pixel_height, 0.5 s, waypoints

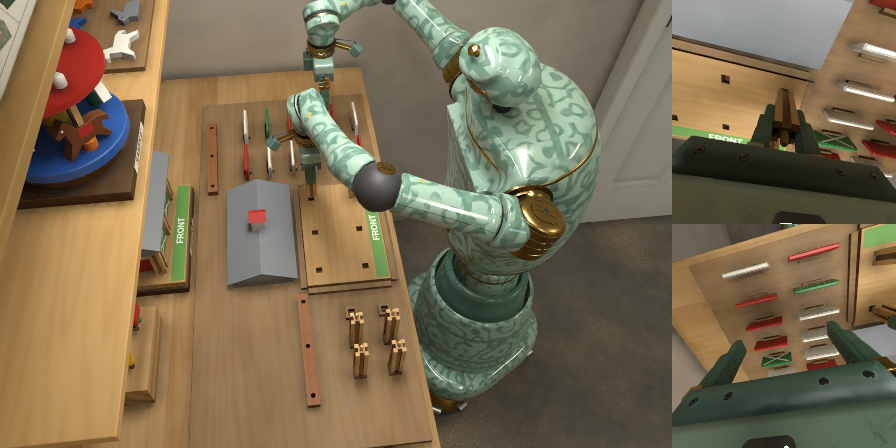R -38 996 1182, 0 100 0, 11 0 -99, 110. L -66 1070 961, 0 100 0, -11 0 99, 25. Base. Camera 1193, 0 80 60, 100 0 0

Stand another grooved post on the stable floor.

R321090197 L310176112500500501490
